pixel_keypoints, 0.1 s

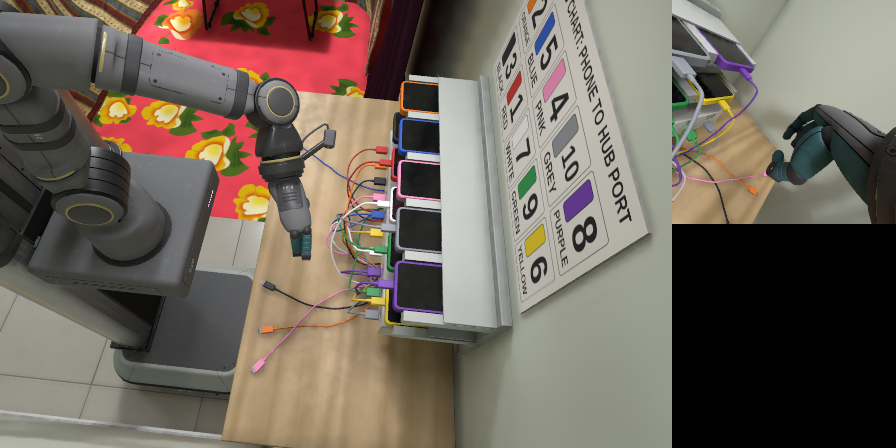R -49 34 651, 7 65 76, 15 75 -65, 11, tips 14 23 90, 14 56 91, 6 37 63. Base. Camera 832, 4 -46 -89

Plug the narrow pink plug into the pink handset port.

R458501542453576516459594521t500500500i500500500m500500500 B500500500
